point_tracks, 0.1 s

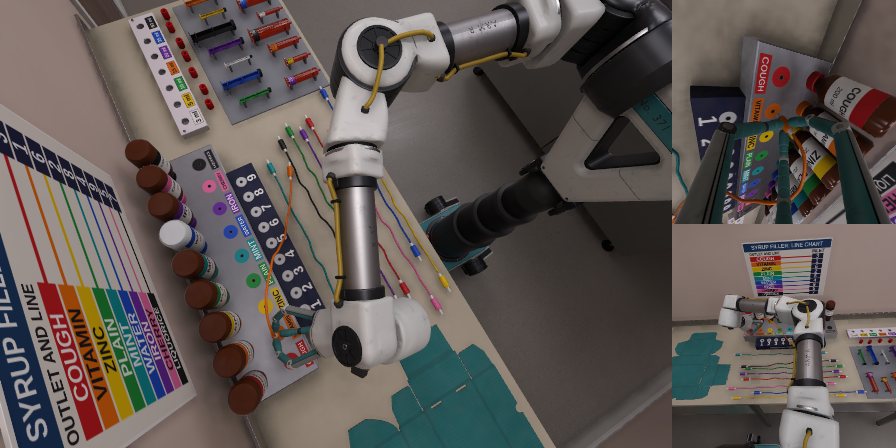R -114 224 637, -68 27 68, -72 -5 -69, 9, tips 0 -7 198, 12 7 199, -10 6 199. Base. Camera 784, 7 -26 -96
0: (316.7, 331.3, 0.555)
1: (284.8, 332.0, 0.647)
2: (272.8, 334.8, 0.627)
3: (0.000, -0.007, 0.198)
4: (0.012, 0.007, 0.199)
5: (-0.010, 0.006, 0.199)
base: (0.000, 0.000, 0.000)

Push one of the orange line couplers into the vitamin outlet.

0: (315.2, 330.4, 0.563)
1: (284.3, 330.8, 0.655)
2: (274.0, 333.8, 0.638)
3: (0.000, -0.005, 0.197)
4: (-0.010, 0.002, 0.190)
5: (0.011, 0.002, 0.191)
